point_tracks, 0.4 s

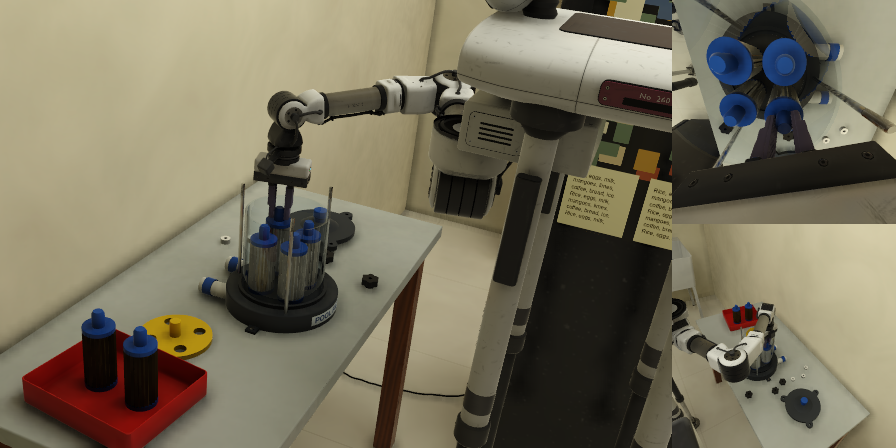R -119 -25 1611, -10 89 45, -98 -16 8, 21. Base. Camera 880, 9 -90 -43
0: (282.6, 158.1, 1.557)
1: (288.0, 212.4, 1.609)
2: (269.1, 209.4, 1.613)
base: (0.000, 0.000, 0.000)

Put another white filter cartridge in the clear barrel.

0: (282.4, 162.9, 1.562)
1: (283.0, 216.2, 1.615)
2: (273.7, 214.7, 1.616)
